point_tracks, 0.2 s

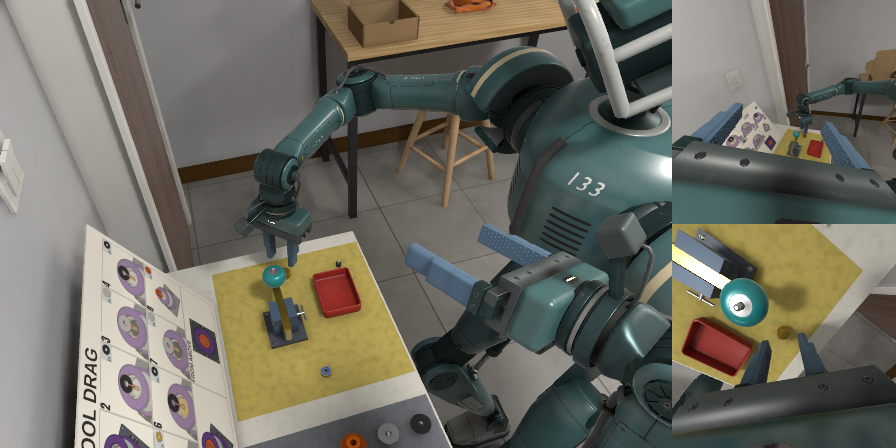R -106 61 1062, -2 74 68, -89 -33 33, 38. L 117 22 521, -66 -42 62, 72 -14 67, 110. Base. Camera 841, -2 -72 -69
0: (277.7, 207.8, 0.981)
1: (293.5, 259.3, 1.052)
2: (268.4, 249.1, 1.071)
10: (573.9, 311.5, 0.447)
11: (492.9, 235.6, 0.565)
12: (414.9, 259.1, 0.478)
base: (0.000, 0.000, 0.000)

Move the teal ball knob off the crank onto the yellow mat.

0: (280.1, 199.2, 0.962)
1: (292.0, 255.9, 1.028)
2: (265.8, 240.1, 1.054)
